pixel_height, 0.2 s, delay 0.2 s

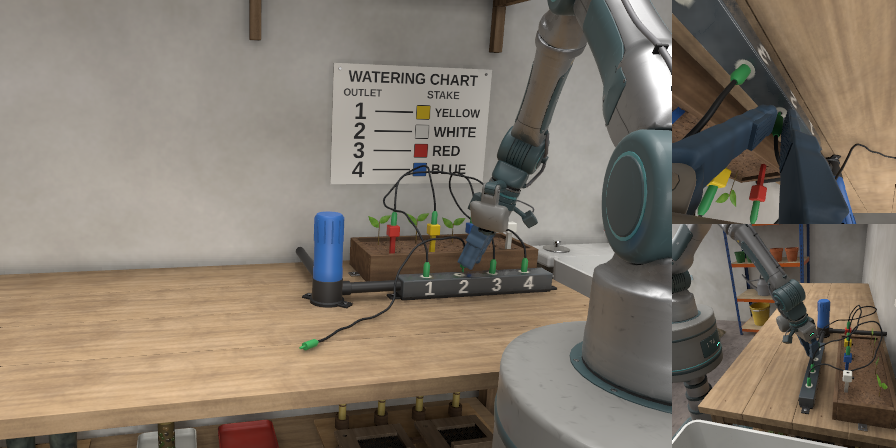R 280 328 1163, -32 94 15, -53 -4 -85, 11. Base. Camera 405, 1 22 98, 100 -3 0

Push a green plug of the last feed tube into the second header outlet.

R464263068500500500489 B500500500
